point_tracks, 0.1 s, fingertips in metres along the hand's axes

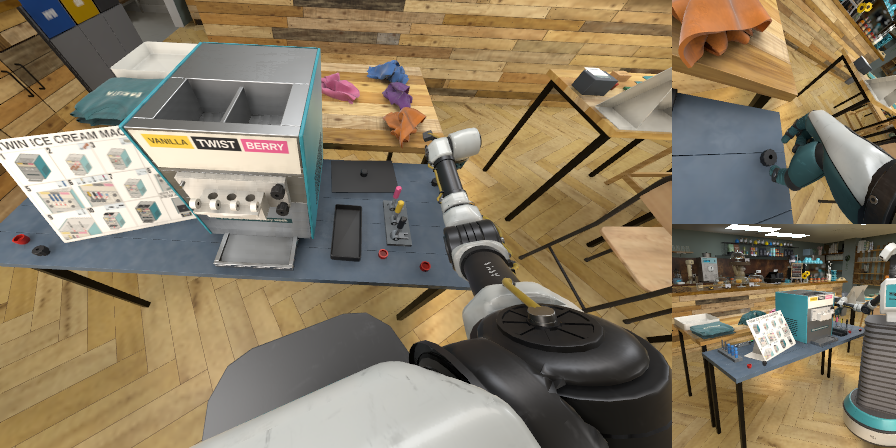R 389 -190 830, -3 56 83, 54 -69 48, 24, tips 15 19 124, 15 74 125, 6 43 74, -10 40 66, -21 40 59. Base. Head -20 52. Camera 1363, 3 -55 -84
0: (455.2, 144.2, 0.731)
1: (437.9, 175.2, 0.820)
2: (441.7, 168.2, 0.841)
3 thumb: (0.015, 0.019, 0.124)
4 index: (0.015, 0.074, 0.125)
5 middle: (0.006, 0.043, 0.074)
6 ring: (-0.010, 0.040, 0.066)
7 little: (-0.021, 0.040, 0.059)
base: (0.000, 0.000, 0.000)
head: (-0.349, 0.902)

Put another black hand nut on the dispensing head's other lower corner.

0: (452.3, 149.5, 0.747)
1: (435.6, 179.2, 0.837)
2: (439.4, 172.3, 0.858)
3 thumb: (0.014, 0.019, 0.124)
4 index: (0.016, 0.075, 0.125)
5 middle: (0.006, 0.044, 0.073)
6 ring: (-0.010, 0.041, 0.065)
7 little: (-0.022, 0.040, 0.058)
